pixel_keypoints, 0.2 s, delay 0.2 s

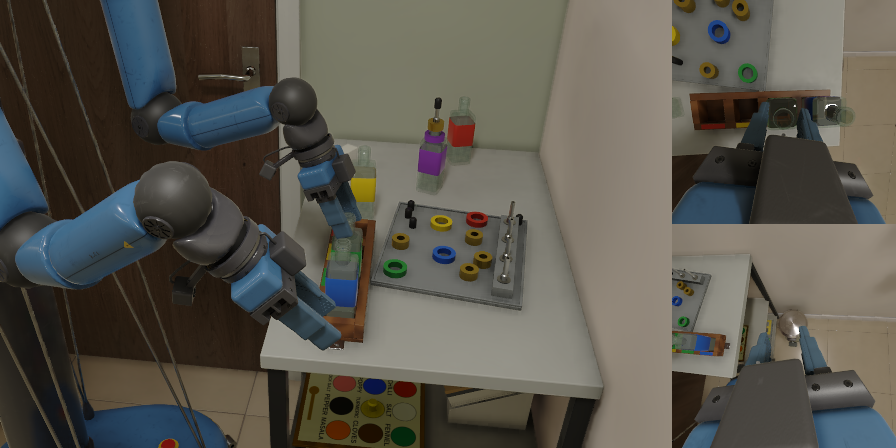R -15 109 816, 65 59 48, 12 54 -83, 42. L 19 -2 1210, 38 84 39, -31 51 -80, 42. Base. Camera 807, 2 -84 -54

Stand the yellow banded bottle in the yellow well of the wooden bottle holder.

R411552500 L457381504481489504492462504
